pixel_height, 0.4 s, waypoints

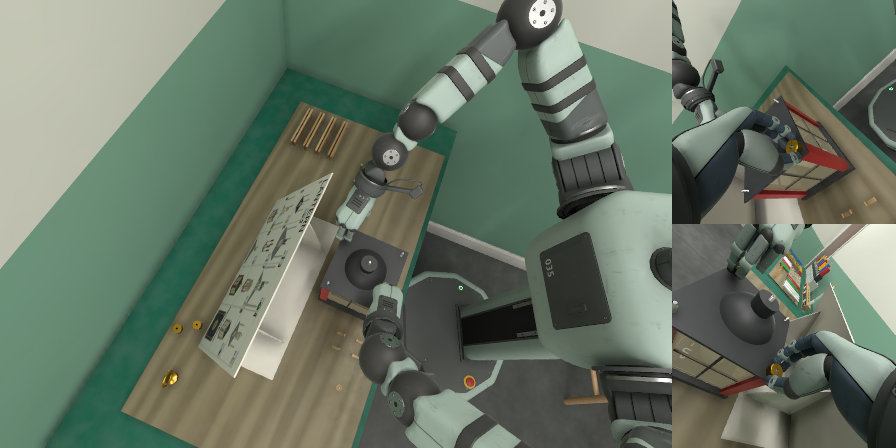R 90 688 269, -4 100 -6, -60 -7 -80, 15, tips 13 25 104, 20 52 105, 5 52 105, -8 36 47. L 156 687 106, 2 100 7, -29 7 -95, 14, tips 11 -25 104, 20 -52 106, 5 -52 105, -8 -36 47. Base. Camera 880, 8 92 38, 100 -8 0

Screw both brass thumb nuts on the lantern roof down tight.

R350230192500560500486t503515495i499493498m500494497r500500500 L383305193500560500486t502484495i498510496m500505498r500500500 B500500500
